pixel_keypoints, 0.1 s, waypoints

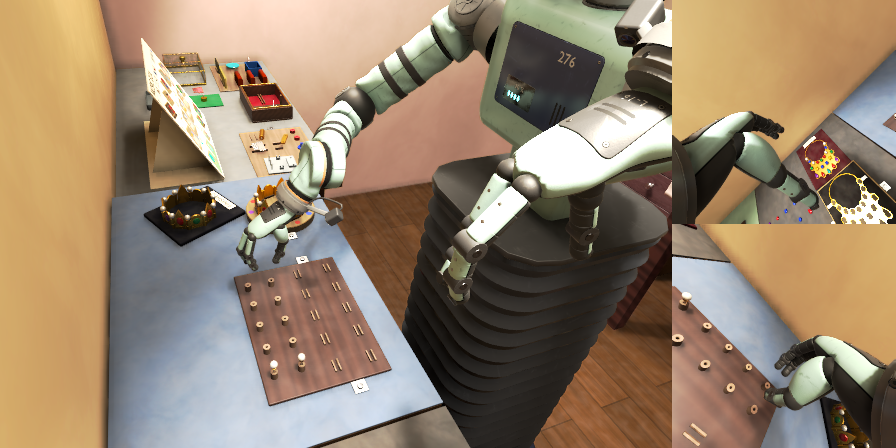R -127 64 823, -10 80 60, -93 15 -35, 27, tips 13 20 105, 21 59 105, 6 59 105. L 117 23 292, -6 79 61, 94 -17 31, 81, tips 13 10 103, 18 -89 104, 3 -90 105. Base. Camera 651, 6 -79 -61

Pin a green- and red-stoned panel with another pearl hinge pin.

R433531390445611401421621399t500500500i500501500m500500500 L757272502744530502615576502 B500500500
